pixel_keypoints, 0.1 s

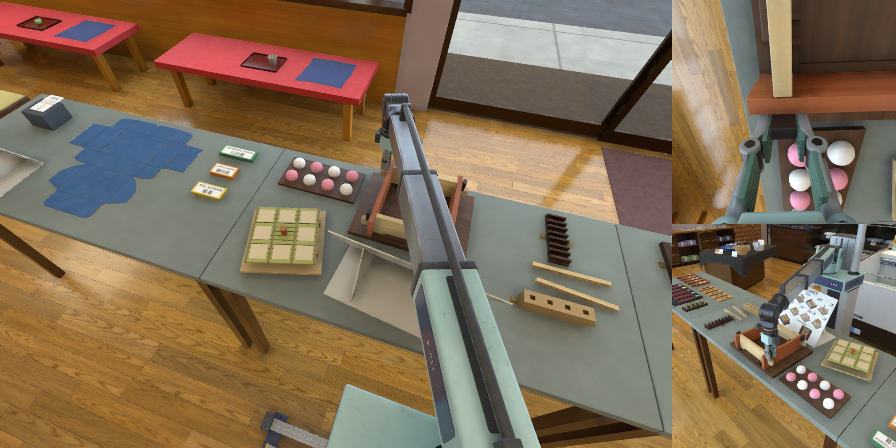R 177 -215 1154, 0 61 80, -34 75 -57, 21. Base. Camera 886, 0 -61 -79

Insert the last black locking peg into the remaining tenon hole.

R553368503549407497548412508 B500500500
